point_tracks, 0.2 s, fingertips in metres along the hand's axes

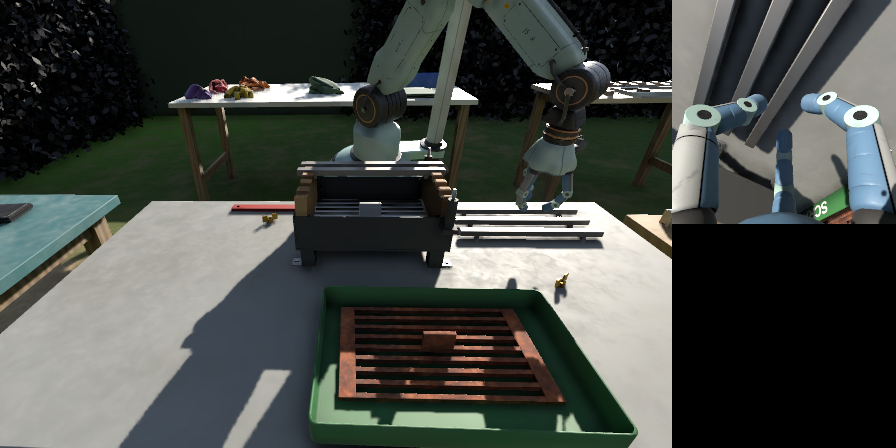R 443 -50 773, 2 79 62, -4 62 -78, 38, tips 0 -27 147, 24 14 147, -23 14 147. Base. Camera 451, -2 -87 -50
0: (551.6, 151.9, 0.699)
1: (526.7, 193.4, 0.796)
2: (537.4, 208.2, 0.750)
3 thumb: (0.000, -0.027, 0.147)
4 index: (0.024, 0.014, 0.147)
5 middle: (-0.023, 0.014, 0.147)
base: (0.000, 0.000, 0.000)

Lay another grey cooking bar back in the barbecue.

0: (554.0, 168.0, 0.714)
1: (529.7, 207.0, 0.811)
2: (540.4, 222.1, 0.765)
5 middle: (-0.024, 0.014, 0.147)
